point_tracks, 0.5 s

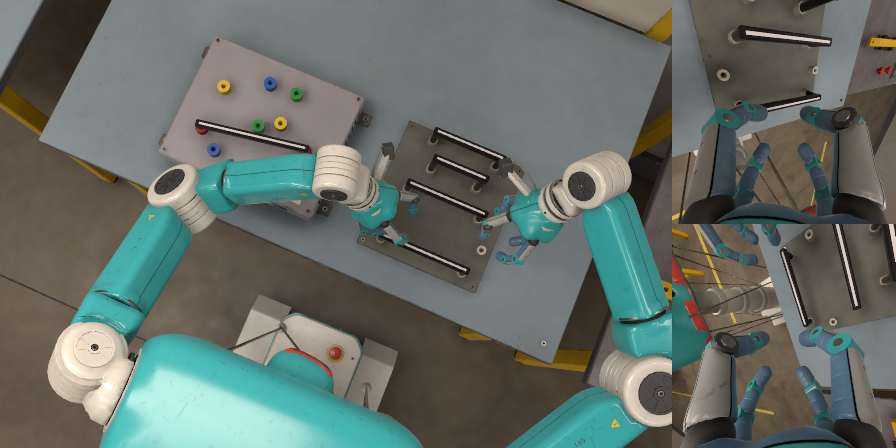R 264 22 1138, -43 39 82, 90 16 40, 45, tips 0 -29 123, 29 0 123, 0 29 123, -28 0 123. L 105 -5 1226, 48 33 81, 82 -49 -29, 48, tips 0 31 123, 31 0 123, 0 -31 123, -31 0 123. Base. Camera 1364, 1 -16 -99
0: (549.4, 206.7, 1.040)
1: (482.5, 233.8, 1.125)
2: (515.1, 240.0, 1.151)
3: (0.000, -0.029, 0.123)
4: (0.029, 0.000, 0.123)
5: (0.000, 0.029, 0.123)
6: (-0.028, 0.000, 0.123)
10: (364.2, 195.1, 1.128)
11: (412.2, 210.4, 1.216)
12: (378.9, 229.6, 1.236)
13: (0.000, 0.031, 0.123)
14: (0.031, 0.000, 0.123)
15: (0.000, -0.031, 0.123)
16: (-0.031, 0.000, 0.123)
base: (0.000, 0.000, 0.000)

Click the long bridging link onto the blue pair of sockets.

0: (549.3, 206.7, 1.040)
1: (482.4, 233.9, 1.125)
2: (515.0, 240.0, 1.150)
3: (0.000, -0.030, 0.123)
4: (0.030, 0.000, 0.123)
5: (0.000, 0.030, 0.123)
6: (-0.029, 0.000, 0.123)
10: (398.2, 220.2, 1.159)
11: (443.4, 234.9, 1.244)
12: (409.8, 252.9, 1.265)
14: (0.032, 0.000, 0.123)
16: (-0.032, 0.000, 0.123)
